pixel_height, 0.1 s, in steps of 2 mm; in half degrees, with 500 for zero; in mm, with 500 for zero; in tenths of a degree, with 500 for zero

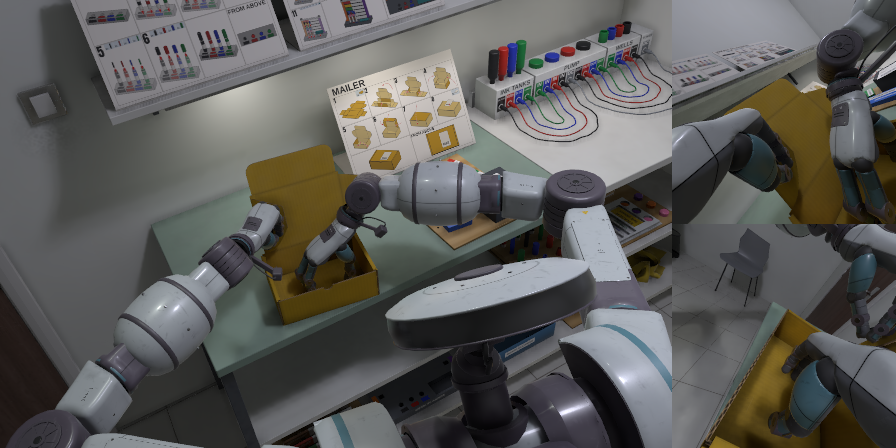R -130 1056 1038, 0 100 0, -95 0 -30, 69, tips 21 15 153, 30 106 155, 5 103 154. L -248 918 1074, 5 81 58, -25 57 -78, 0, tips 21 -49 153, 30 -64 154, 6 -61 153. Base. Camera 1879, -7 64 76, 99 11 0

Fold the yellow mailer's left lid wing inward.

R331283407500500499503t501497500i500500500m500501500 L274233479500500500500t500497499i500502499m500498501 B500500500
